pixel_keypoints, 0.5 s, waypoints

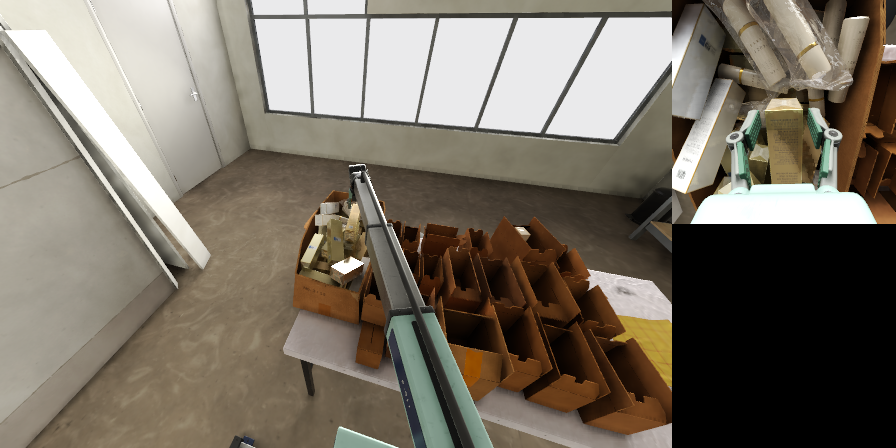R 105 -87 1233, 5 60 80, 98 14 -17, 61. Base. Camera 974, 0 -77 -64

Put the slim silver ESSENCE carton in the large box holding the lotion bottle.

R520451508512474508527477507 B500501500
